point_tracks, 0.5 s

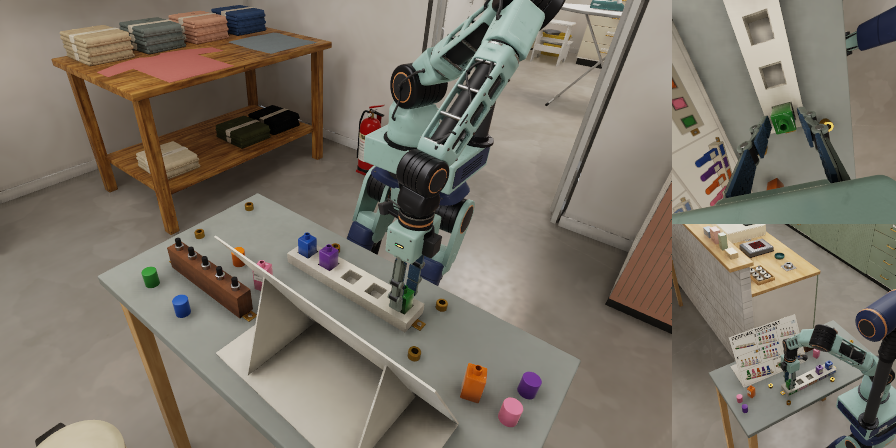R 141 142 898, -2 81 58, 64 -43 63, 49. Base. Camera 701, 2 -81 -58
0: (410.3, 246.4, 0.828)
1: (394.1, 301.0, 0.876)
2: (412.2, 283.2, 0.919)
base: (0.000, 0.000, 0.000)

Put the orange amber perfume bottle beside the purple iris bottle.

0: (410.8, 243.1, 0.823)
1: (393.3, 299.4, 0.869)
2: (413.8, 279.3, 0.917)
